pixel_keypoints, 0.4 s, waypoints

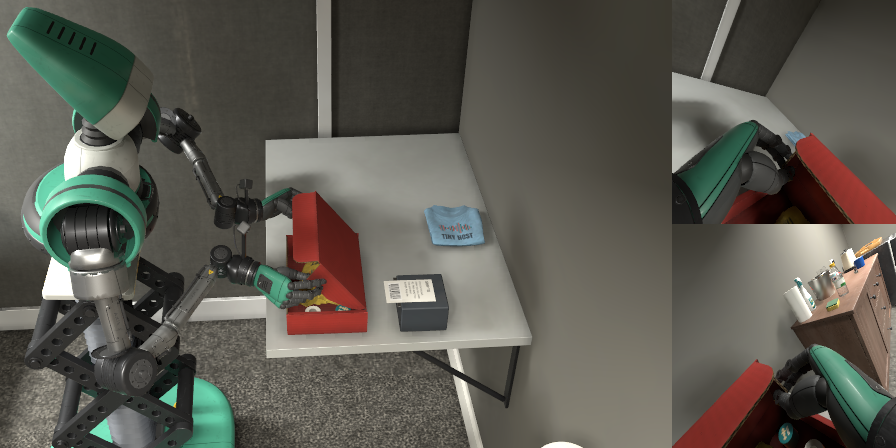R -41 133 1853, 90 5 44, 36 50 -79, 0, tips 16 37 124, 25 54 126, 6 51 125, -10 43 56, -22 42 51. L -55 -28 2066, 92 40 -1, -30 66 -69, 1, tips 16 -37 124, 24 -55 126, 7 -52 126, -10 -43 56, -22 -41 51. Base. Camera 1381, 0 -79 -61

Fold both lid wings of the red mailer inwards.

R426599509475593507477599509t499512495i495484493m500496498r500499500l500500500 L430467507473496506475491503t499487496i497514495m499508496r500501500l500500500 B500500500
